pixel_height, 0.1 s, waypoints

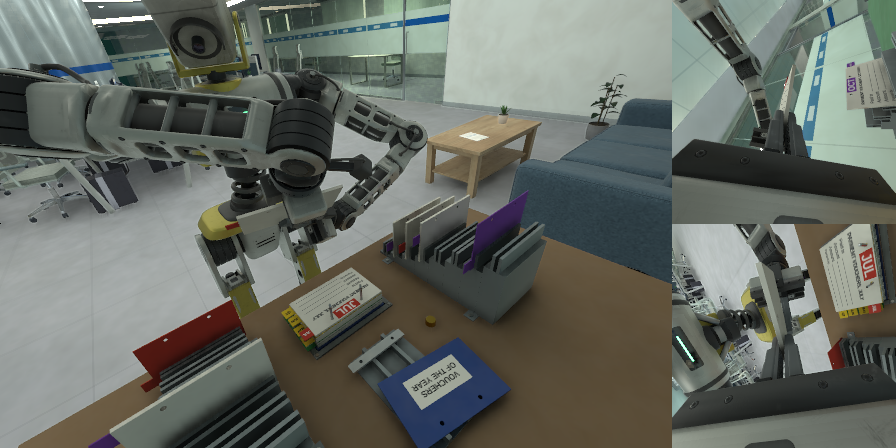R -99 232 436, -26 70 66, 28 72 -64, 4. L -129 288 486, -48 -47 -74, 29 71 -64, 4. Base. Camera 544, -6 54 84, 99 11 0

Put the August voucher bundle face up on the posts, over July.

R291203313500500500526 L285218256500500500496 B500500500
